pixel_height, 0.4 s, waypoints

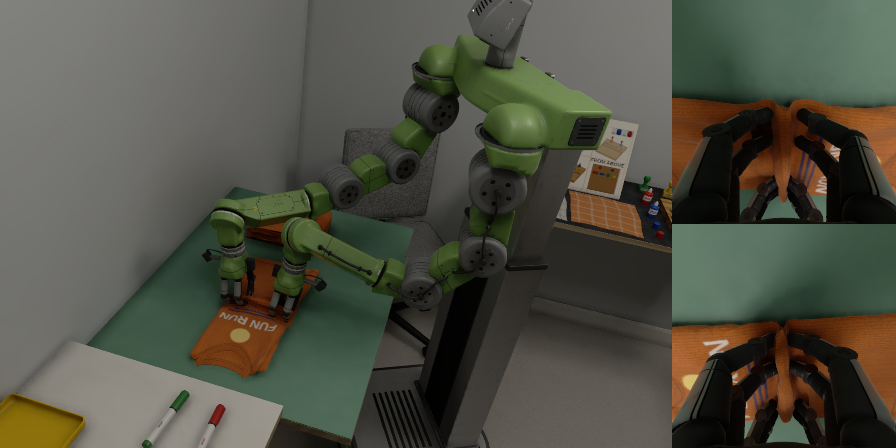R -154 983 1110, 12 99 -3, 28 0 96, 6, tips 18 -13 144, 18 9 143, -18 11 144, -18 -11 144. L -36 981 1076, -12 99 4, -28 0 -96, 25, tips 18 21 147, 18 -20 146, -18 -22 147, -18 21 147. Base. Camera 1001, 6 54 84, 99 -10 0

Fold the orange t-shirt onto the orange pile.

R239297018500500500513t500494502i500509503m500508502r500492502 L282310017500500500488t501493498i500509497m500511497r500489497 B500500500
